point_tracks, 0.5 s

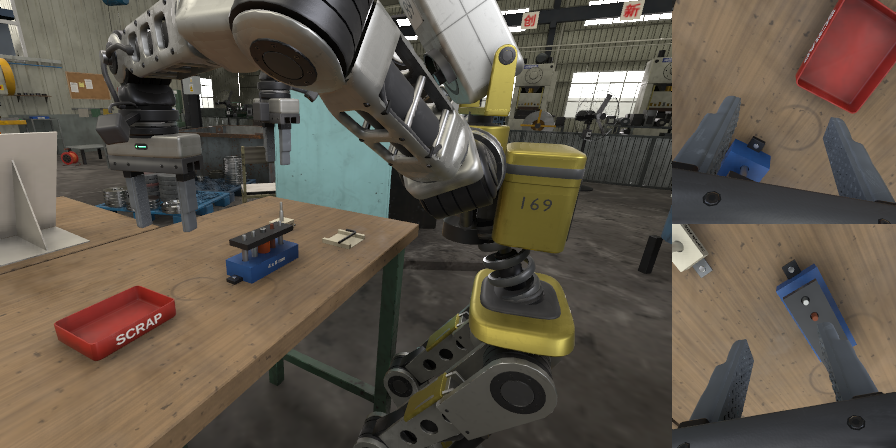R -128 -145 747, -2 94 33, 65 26 -72, 50. L -244 -5 492, -1 95 32, -98 -8 20, 64. Base. Camera 1181, 2 -95 -32
0: (274.2, 98.1, 0.707)
1: (268.4, 154.7, 0.772)
2: (285.3, 158.5, 0.721)
10: (151.9, 133.3, 0.453)
11: (140.2, 217.0, 0.500)
12: (191.4, 221.6, 0.483)
base: (0.000, 0.000, 0.000)

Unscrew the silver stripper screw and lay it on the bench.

0: (265.7, 121.3, 0.683)
1: (274.9, 178.6, 0.743)
2: (261.4, 182.8, 0.700)
10: (156.3, 154.0, 0.477)
11: (151.6, 229.2, 0.536)
12: (185.8, 240.4, 0.495)
